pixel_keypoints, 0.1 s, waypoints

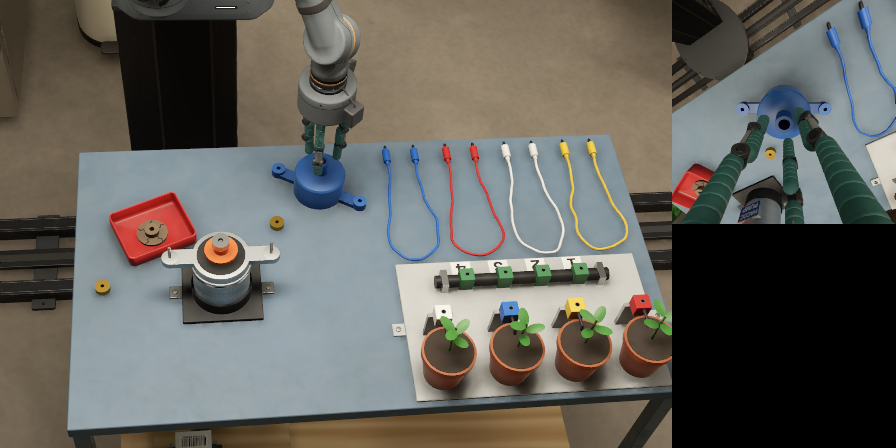R -26 -125 1979, -7 58 81, 95 -22 24, 44. Camera 1634, 7 -58 -81

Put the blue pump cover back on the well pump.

R487347511467415510500405510
